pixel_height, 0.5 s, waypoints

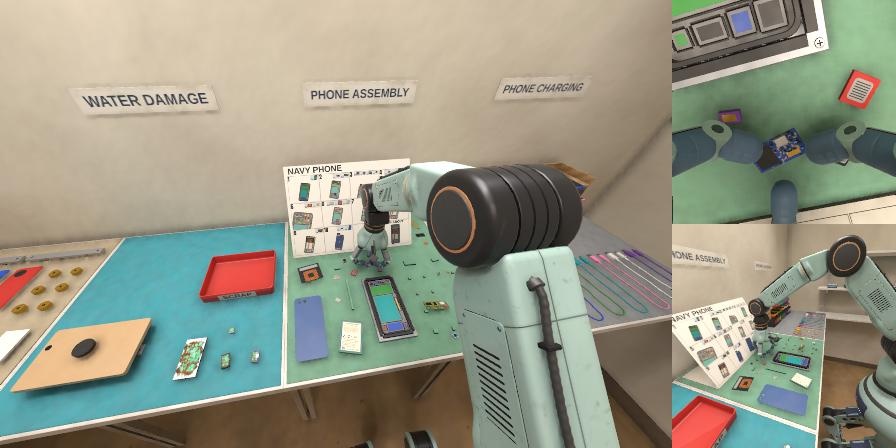R 108 565 486, 0 100 0, -81 0 58, 31, tips 0 -24 133, 20 12 132, -20 12 132. Base. Camera 576, 0 64 77, 100 0 0

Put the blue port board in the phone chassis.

R368264000500500500501t500500500i500500500m500500500 B500500500
